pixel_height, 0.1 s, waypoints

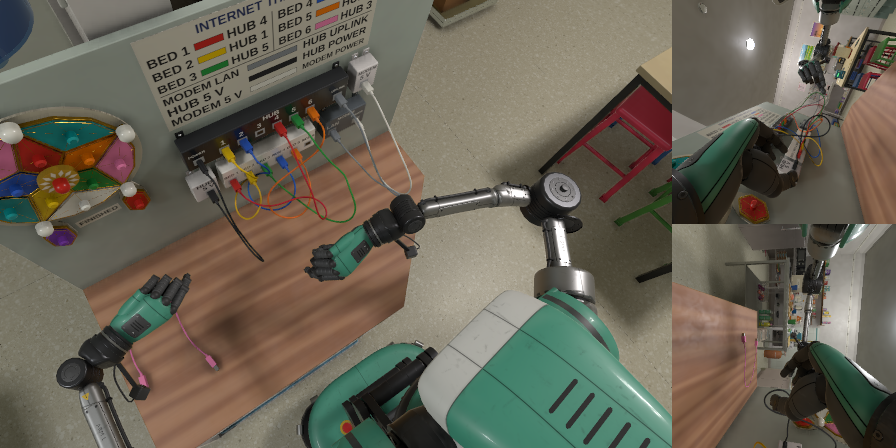R 35 875 286, -77 62 18, -36 -18 -92, 17, tips 15 25 125, 15 69 125, 6 44 75, -10 41 66, -21 39 60. L -234 861 227, 22 51 83, -73 65 -21, 17, tips 15 -24 124, 15 -69 126, 7 -43 74, -10 -40 66, -21 -39 59. Base. Camera 1099, 9 92 39, 100 -9 0

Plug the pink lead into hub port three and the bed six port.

R337282156516485498500t500500500i500500500m500500500r500500499l500500500 L187314148428510492500t500500500i500500500m500500499r500500500l500500499 B500500500
